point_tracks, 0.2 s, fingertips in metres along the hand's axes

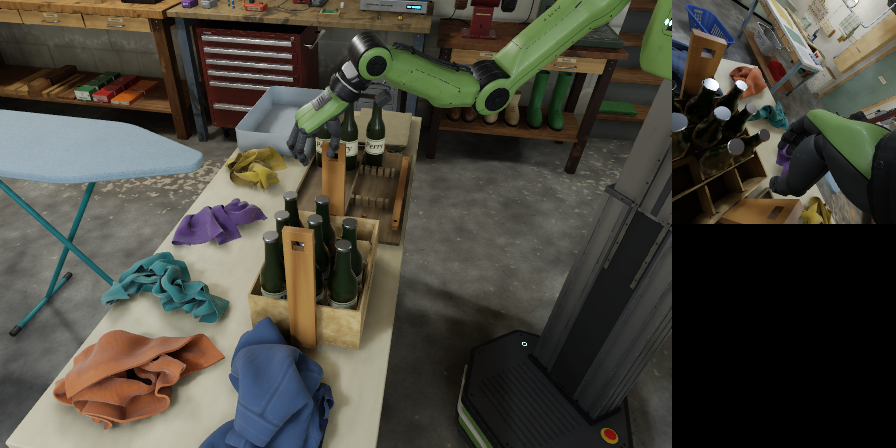R -39 -143 941, -3 65 76, -95 23 -23, 41, tips 15 19 124, 24 75 126, 6 75 126, -10 41 66. Base. Camera 773, 1 -79 -61
0: (316.1, 104.4, 0.850)
1: (330.3, 150.9, 0.948)
2: (301.9, 156.6, 0.934)
3 thumb: (0.015, 0.019, 0.124)
4 index: (0.024, 0.075, 0.126)
5 middle: (0.006, 0.075, 0.126)
6 ring: (-0.010, 0.041, 0.066)
base: (0.000, 0.000, 0.000)

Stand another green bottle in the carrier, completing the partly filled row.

0: (310.4, 84.5, 0.872)
1: (329.2, 132.5, 0.966)
2: (300.5, 136.7, 0.960)
6 ring: (-0.010, 0.040, 0.065)
